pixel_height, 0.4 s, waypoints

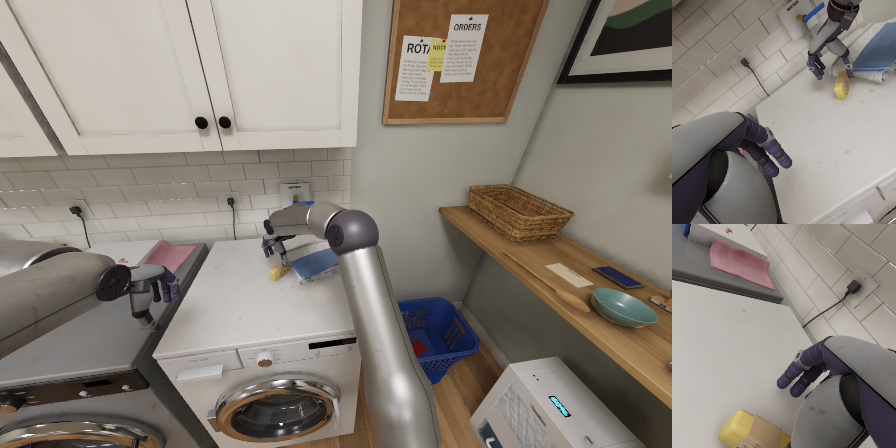R -222 533 659, -3 100 3, -76 -4 64, 71, tips 16 8 137, 26 95 138, 6 96 138, -16 96 133. L -372 405 323, 0 100 0, 16 0 -99, 61, tips 17 -13 137, 26 -89 138, 6 -90 138, -15 -90 134. Camera 619, 0 51 86, 100 0 0

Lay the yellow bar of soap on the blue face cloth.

R275264051500493500499t500501500i500500500m500500500r500500500 L163309214500500500501t500500500i500500500m500499500r500500500
